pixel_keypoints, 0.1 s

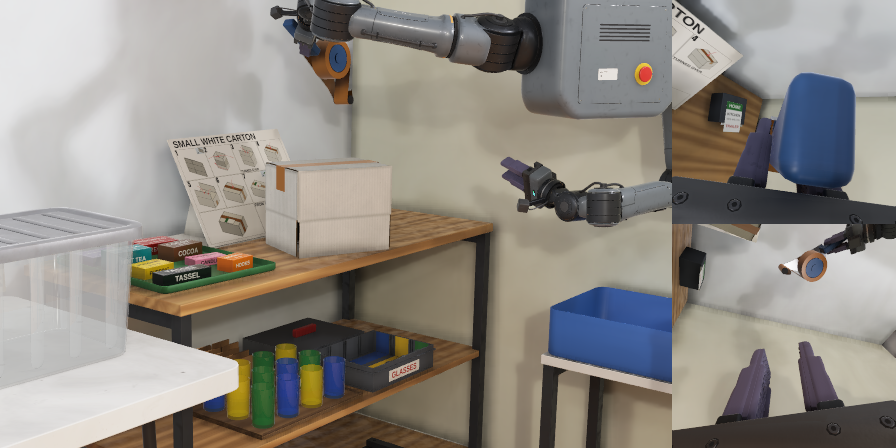R 417 -133 2509, -61 -44 66, -19 -72 -66, 30. L -74 -465 2714, -7 35 93, 36 -86 35, 26. Base. Camera 551, 1 -98 -19

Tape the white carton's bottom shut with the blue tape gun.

R707448500 L492228508486253506486264510 B500500500
